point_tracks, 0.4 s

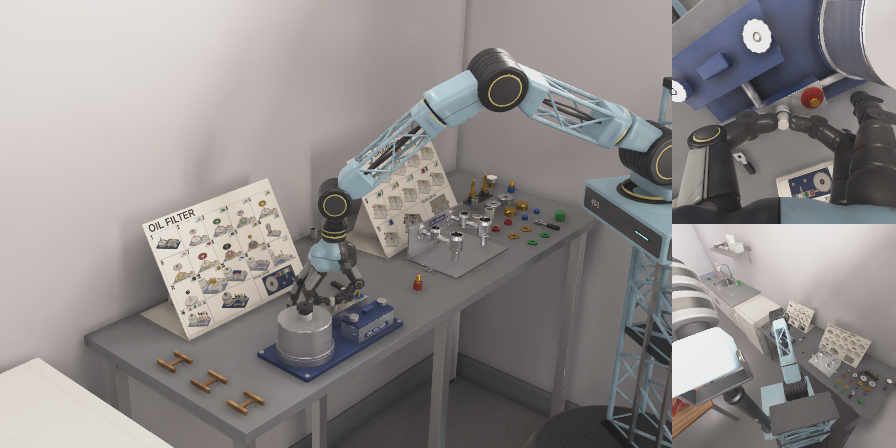R -11 195 2346, -3 92 40, -95 10 -29, 10, tips 0 -19 157, 30 95 176, 0 15 160, -30 94 176. Base. Camera 1209, 1 -91 -41
0: (331.9, 258.1, 2.298)
1: (336.3, 301.1, 2.351)
2: (324.7, 302.6, 2.342)
3: (0.000, -0.019, 0.157)
4: (0.030, 0.095, 0.176)
5: (0.000, 0.015, 0.160)
6: (-0.030, 0.094, 0.176)
base: (0.000, 0.000, 0.000)

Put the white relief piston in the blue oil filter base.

0: (331.9, 258.5, 2.299)
1: (336.9, 301.5, 2.351)
2: (324.0, 303.1, 2.342)
3: (0.000, -0.021, 0.158)
4: (0.030, 0.095, 0.177)
5: (0.000, 0.016, 0.159)
